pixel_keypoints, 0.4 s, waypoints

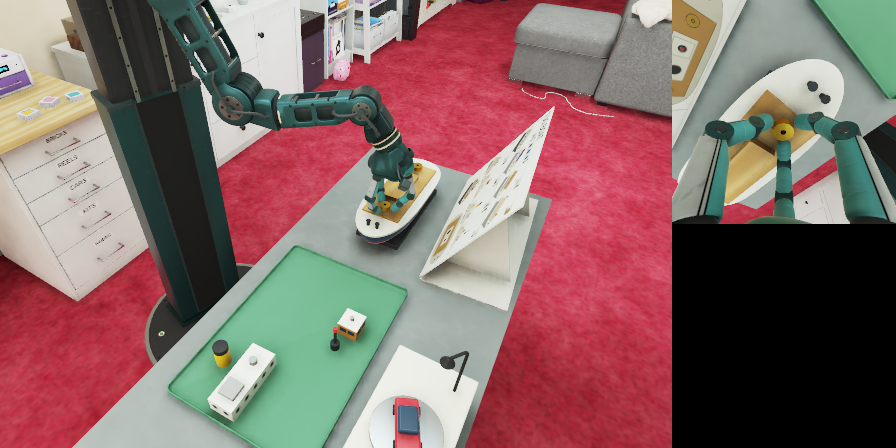R 112 -46 1024, -5 75 66, -95 -24 21, 30, tips 0 -24 152, 20 12 152, -20 12 152. Base. Camera 1516, 1 -75 -66

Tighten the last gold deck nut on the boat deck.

R554403500553470502542467498t500509499i491494498m508495498 B500500500
